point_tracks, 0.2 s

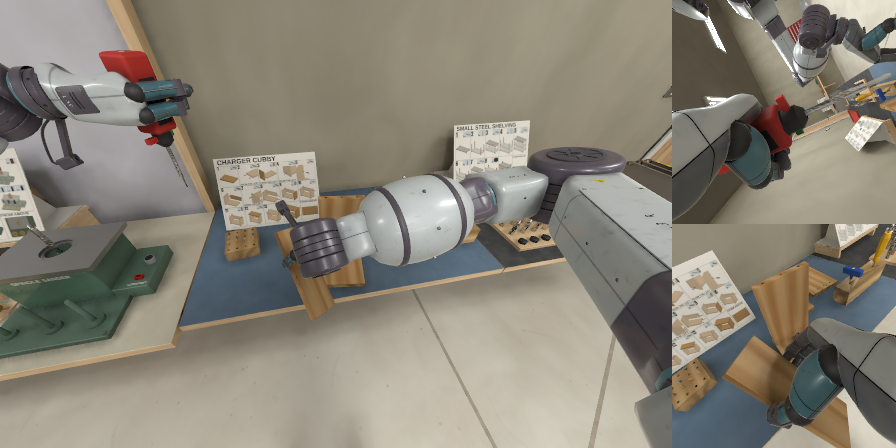R -91 86 603, -58 43 69, 65 -26 71, 74, tips 21 10 153, 29 105 155, 6 105 154. L -260 -230 400, 56 -51 65, -83 -28 49, 0, tips 13 -55 141, 27 -38 131, 8 -43 97. Base. Head -11 41. Camera 1441, 0 -75 -66
0: (325.7, 237.8, 0.521)
1: (287.0, 261.8, 0.570)
2: (313.7, 249.0, 0.637)
3: (0.021, 0.010, 0.153)
4: (0.029, 0.105, 0.155)
5: (0.006, 0.105, 0.154)
10: (107.5, 106.1, 0.322)
11: (186.6, 94.4, 0.405)
12: (192.3, 94.3, 0.395)
13: (0.013, -0.055, 0.141)
14: (0.027, -0.038, 0.131)
15: (0.008, -0.043, 0.097)
base: (0.000, 0.000, 0.000)
head: (-0.198, 0.718)

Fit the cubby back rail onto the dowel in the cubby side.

0: (337.7, 238.8, 0.513)
1: (295.6, 260.4, 0.557)
2: (315.1, 247.7, 0.618)
3: (0.023, 0.032, 0.151)
4: (0.029, 0.088, 0.154)
5: (0.006, 0.100, 0.154)
10: (107.6, 104.9, 0.321)
11: (187.0, 94.0, 0.405)
12: (192.7, 94.0, 0.395)
13: (0.018, -0.076, 0.132)
14: (0.027, -0.035, 0.128)
15: (0.009, -0.039, 0.093)
